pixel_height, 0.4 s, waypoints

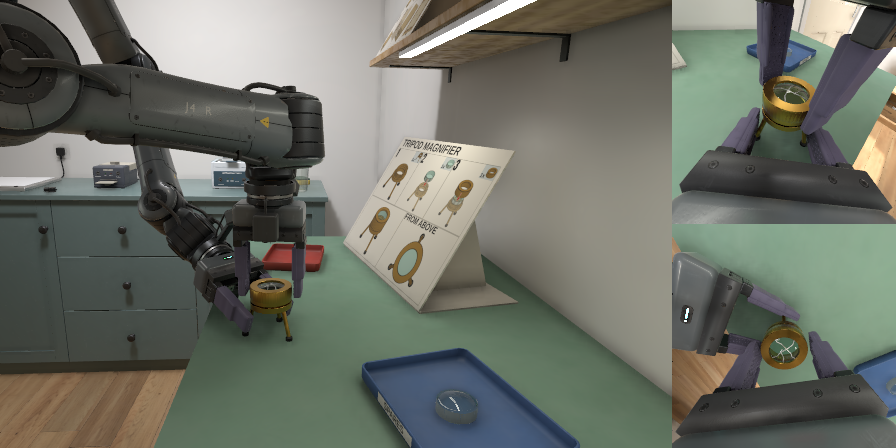R -88 245 636, 0 100 0, 100 0 -3, 67. L -98 289 643, 69 37 -63, -67 0 -74, 65. Base. Camera 317, 1 23 97, 100 -2 0

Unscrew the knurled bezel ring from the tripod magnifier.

R270285072500513500501 L264313025500500501489 B500500500
